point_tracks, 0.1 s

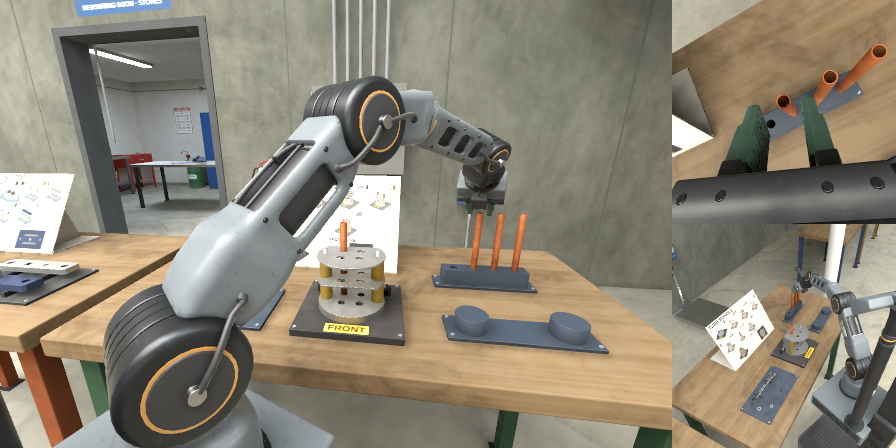R 349 -43 735, 35 51 79, 88 12 -46, 32. Base. Camera 392, -1 -96 -28
0: (481.3, 173.4, 0.640)
1: (467.9, 204.0, 0.747)
2: (491.7, 206.0, 0.723)
base: (0.000, 0.000, 0.000)

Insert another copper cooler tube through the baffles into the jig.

0: (480.5, 183.2, 0.658)
1: (467.6, 211.7, 0.765)
2: (490.8, 213.9, 0.741)
